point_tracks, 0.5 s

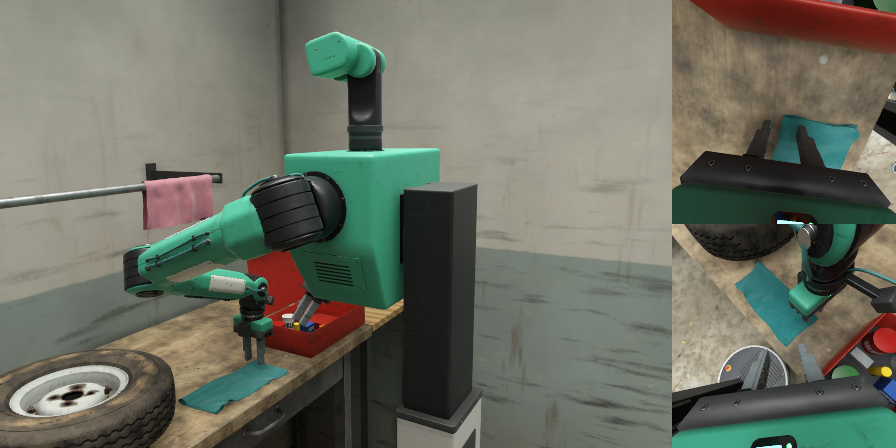R -98 260 1444, -53 84 -9, -40 -15 90, 42. L -232 381 1495, 1 98 18, 82 9 -56, 38. Base. Camera 656, -2 -98 -17
0: (322.6, 280.2, 1.455)
1: (303.3, 321.0, 1.416)
2: (295.7, 313.9, 1.472)
10: (251.7, 316.6, 1.473)
11: (261.1, 359.1, 1.479)
12: (246.1, 354.4, 1.511)
base: (0.000, 0.000, 0.000)

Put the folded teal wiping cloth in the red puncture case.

10: (251.7, 320.5, 1.474)
11: (261.0, 362.9, 1.479)
12: (246.1, 358.1, 1.512)
